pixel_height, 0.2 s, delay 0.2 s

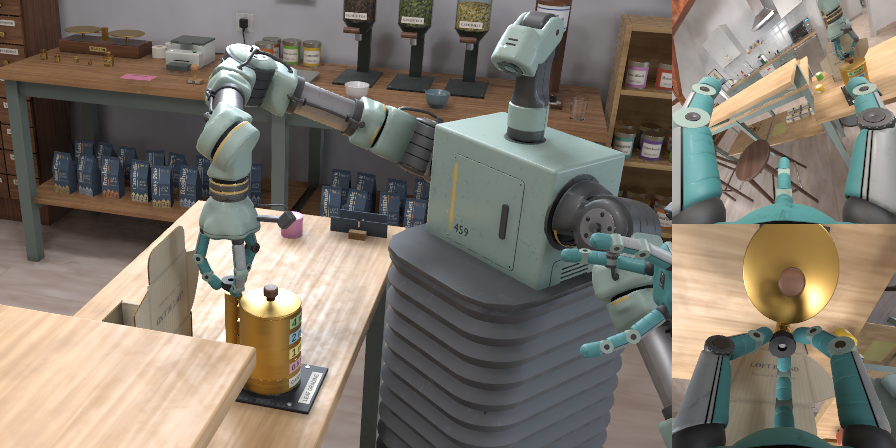R -145 617 1159, 0 100 1, -58 0 -82, 28, tips 0 -24 147, 19 10 147, -18 10 147. L 325 456 885, -100 7 3, 3 4 100, 142, tips 0 82 147, 71 -41 147, -71 -41 147. Base. Camera 801, 2 40 92, 100 -4 0

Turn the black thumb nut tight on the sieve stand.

R230280183500557501482t500512495i485493492m514492492 L586281344500500500500 B500500500
